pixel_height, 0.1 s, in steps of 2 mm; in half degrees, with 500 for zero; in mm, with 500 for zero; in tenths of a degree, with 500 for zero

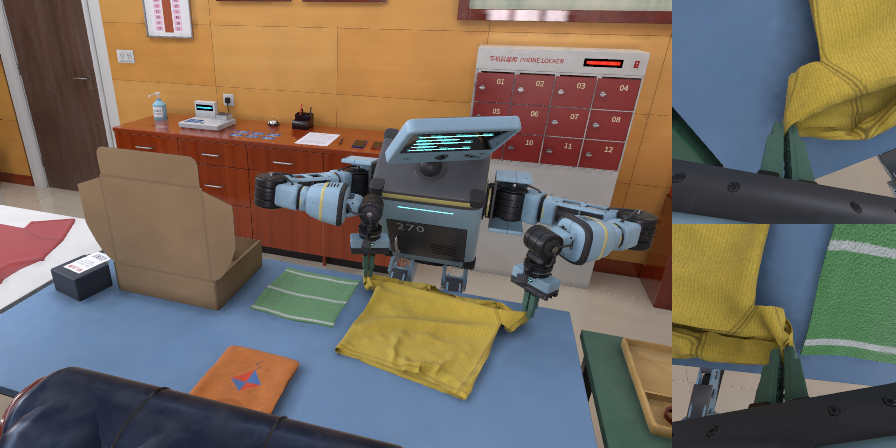R 106 726 1260, -1 100 0, -100 -1 -5, 4. L 520 727 1057, 0 100 -1, -51 1 86, 4. Base. Camera 1536, 0 41 91, 100 -1 0

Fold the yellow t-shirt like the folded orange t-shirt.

R367271405500502500496 L528312404500497500496 B500500500
